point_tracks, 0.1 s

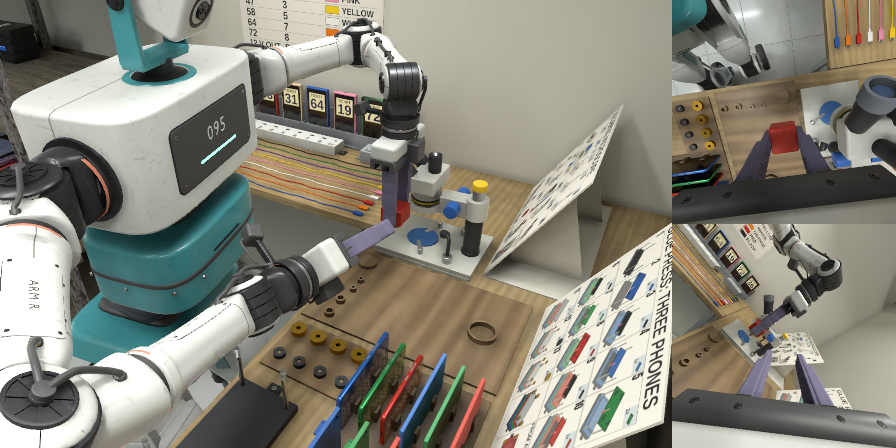R 61 19 824, 64 -32 70, 57 -41 -71, 44. L 116 -22 1017, 3 84 54, 53 -47 71, 43. Base. Camera 1503, -2 -83 -55
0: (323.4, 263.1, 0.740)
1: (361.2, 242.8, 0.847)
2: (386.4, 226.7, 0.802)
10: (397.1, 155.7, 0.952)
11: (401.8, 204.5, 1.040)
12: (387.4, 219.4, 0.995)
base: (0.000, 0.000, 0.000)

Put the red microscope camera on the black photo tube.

0: (323.5, 263.0, 0.740)
1: (361.2, 242.9, 0.847)
2: (386.5, 226.7, 0.802)
10: (409.1, 126.5, 0.950)
11: (411.5, 179.0, 1.033)
12: (400.6, 189.9, 0.999)
